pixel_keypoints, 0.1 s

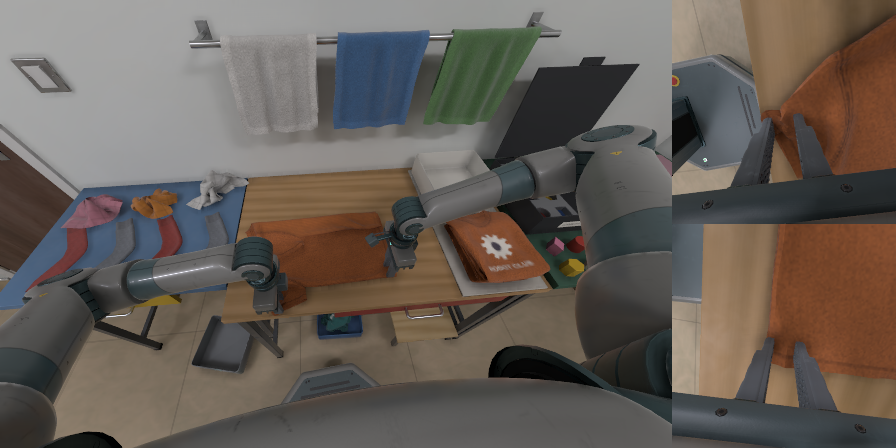R 166 140 740, 0 61 79, -13 -79 60, 26. L -163 226 672, 0 61 79, -12 -79 61, 26. Base. Camera 685, 0 -61 -79

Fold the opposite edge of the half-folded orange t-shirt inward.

R559535506553573509550557501 L433591505442603508442631501 B500500500
